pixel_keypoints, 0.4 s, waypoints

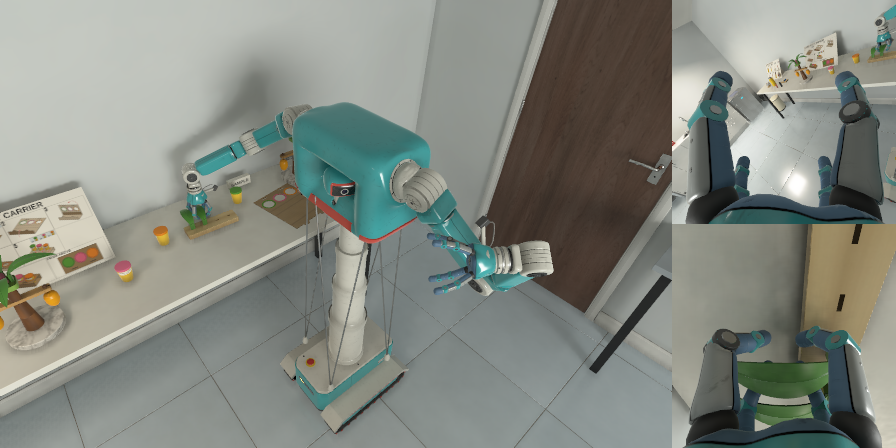R -604 -45 1795, -3 76 64, -14 64 -76, 38, tips 0 -27 121, 25 0 120, 0 24 120, -24 0 121. L 224 87 911, -99 4 13, 4 -78 62, 126, tips 0 73 123, 73 0 123, 0 -73 123, -73 0 123. Base. Camera 1163, 2 -77 -64

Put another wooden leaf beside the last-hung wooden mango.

R360454503366481500363490505t500504501i497500501m500497501r503500501 L652552501594517500601598500 B500500500
